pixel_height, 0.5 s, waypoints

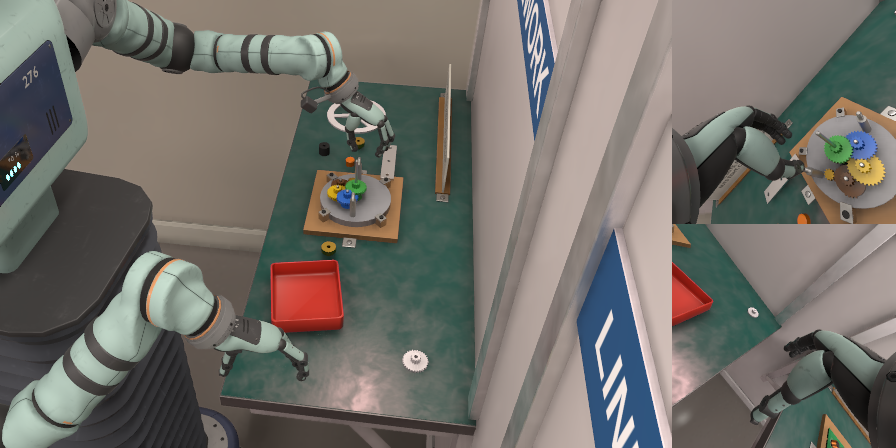R -90 765 512, 0 100 0, 100 0 3, 81, tips 13 -10 103, 18 89 104, 3 90 105. L 65 811 1037, 0 100 -2, -98 1 20, 34, tips 13 -16 104, 20 -62 105, 6 -63 105. Base. Camera 928, 0 70 72, 100 -1 0

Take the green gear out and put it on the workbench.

R262368163500500500500t500500500i500500500m500500500 L355179069502504500501t500500500i500501500m500500500 B500500500
